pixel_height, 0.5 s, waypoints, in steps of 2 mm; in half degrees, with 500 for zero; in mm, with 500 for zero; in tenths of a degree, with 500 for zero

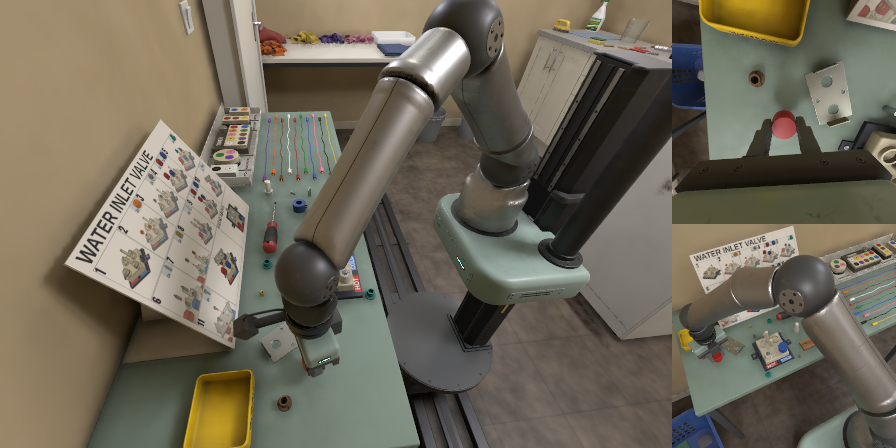R -26 513 234, 0 100 0, -39 0 92, 33. Base. Camera 1379, 2 67 74, 100 -3 0

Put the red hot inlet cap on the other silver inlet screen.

R321322450500400500494
